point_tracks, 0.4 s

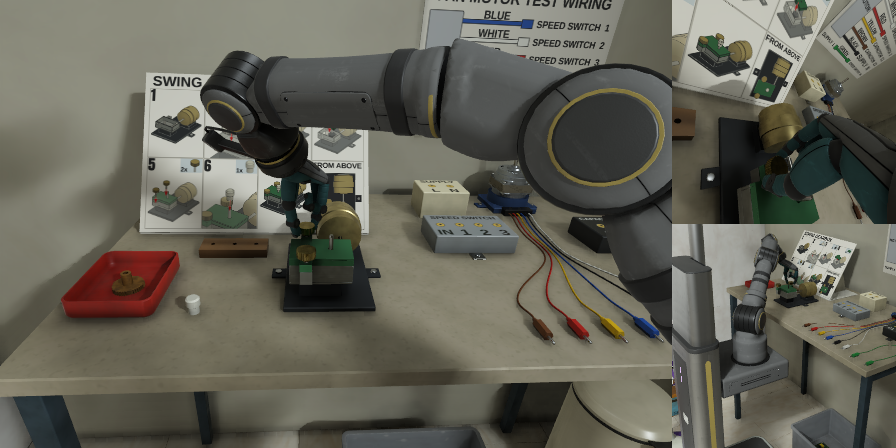R -43 2 554, -4 90 43, 67 -29 68, 12, tips 12 21 105, 13 55 106, 6 37 53. Base. Camera 1179, 4 -90 -42
0: (306.0, 141.3, 0.503)
1: (296.6, 227.5, 0.543)
2: (313.0, 221.0, 0.565)
3: (0.012, 0.021, 0.105)
4: (0.013, 0.055, 0.106)
5: (0.006, 0.037, 0.053)
base: (0.000, 0.000, 0.000)

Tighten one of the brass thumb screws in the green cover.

0: (305.7, 142.3, 0.501)
1: (306.9, 231.3, 0.535)
2: (302.5, 219.8, 0.569)
3: (0.012, 0.016, 0.105)
4: (0.014, 0.060, 0.106)
5: (0.006, 0.036, 0.056)
